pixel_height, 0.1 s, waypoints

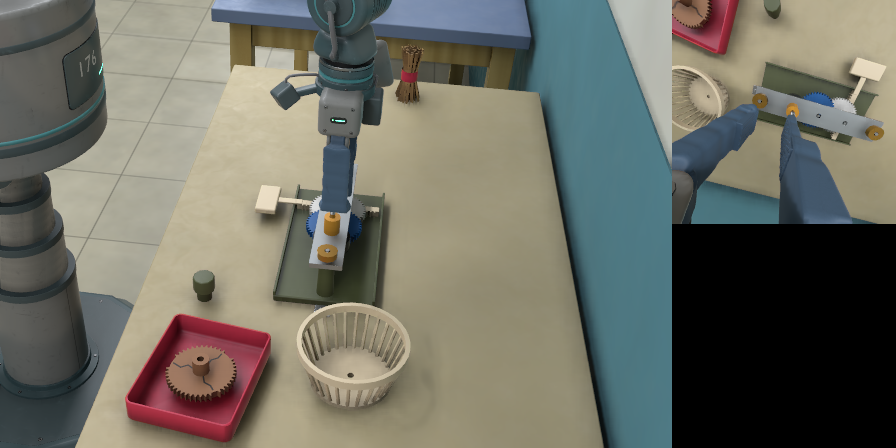R 36 629 909, 0 100 -5, 12 5 99, 33. Camera 771, 3 60 80, 100 -5 0

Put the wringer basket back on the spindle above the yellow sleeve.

R343222123488491502500
